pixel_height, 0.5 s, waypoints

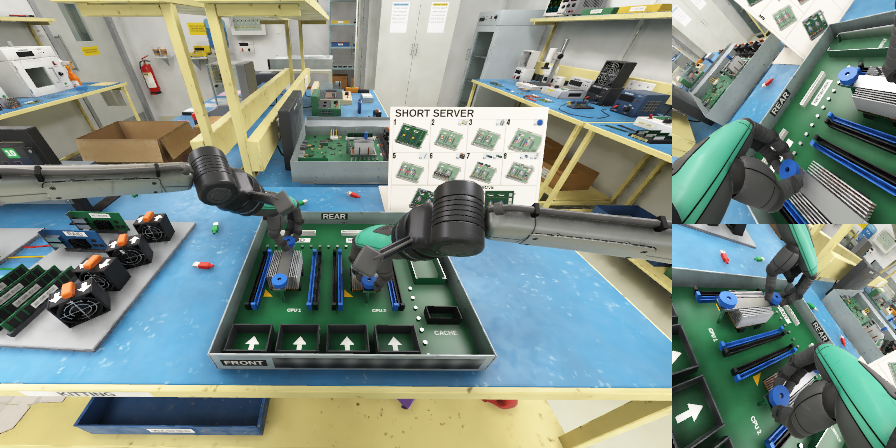R 59 352 292, 0 100 0, -52 0 85, 16, tips 11 30 124, 24 61 124, 7 62 125, -10 43 56, -22 42 51. L -103 353 397, 1 100 1, -47 1 -88, 14, tips 22 -32 124, 23 -64 125, 4 -58 124, -10 -43 56, -22 -42 51. Base. Camera 432, 0 61 79, 100 0 0

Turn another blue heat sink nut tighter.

R368278080500520500484t517539480i496482492m498485493r500500500l500500500 L287239081500520500487t487464482i497521492m501509495r500500500l500500500 B500500500
